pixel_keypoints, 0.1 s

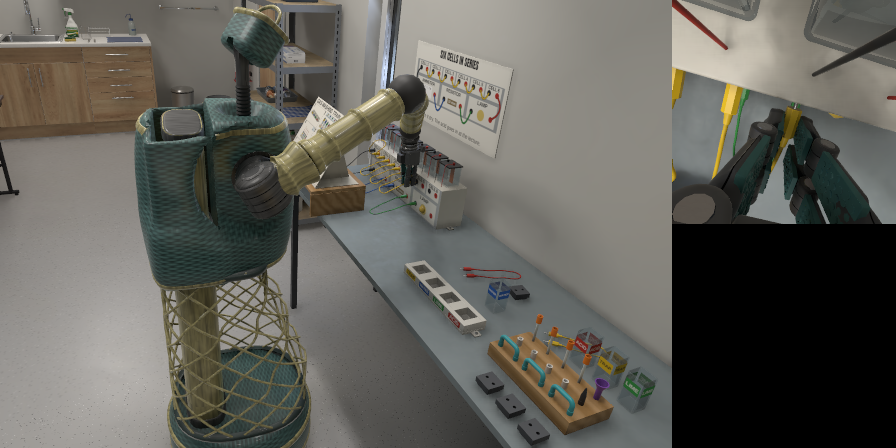R 302 -178 2130, 4 86 51, 37 46 -81, 12. Base. Camera 957, 5 -88 -46

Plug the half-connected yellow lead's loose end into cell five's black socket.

R574394501572433499574435504 B500500500
